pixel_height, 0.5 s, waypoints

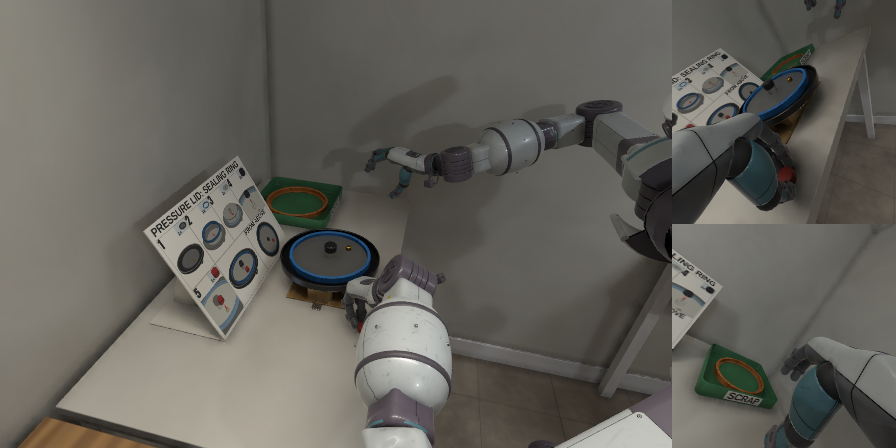R 172 562 1200, -41 83 39, -64 -56 52, 90, tips 21 3 153, 34 113 154, 9 113 154. L 97 707 721, -2 100 3, 60 4 -80, 19, tips 21 -35 153, 34 -75 155, 9 -74 154. Camera 730, 2 52 85, 100 -5 0

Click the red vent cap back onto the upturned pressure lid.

R381179168500500500501t500500500i500500500m500501500 L365300092500500501485t502486496i499508498m500505498
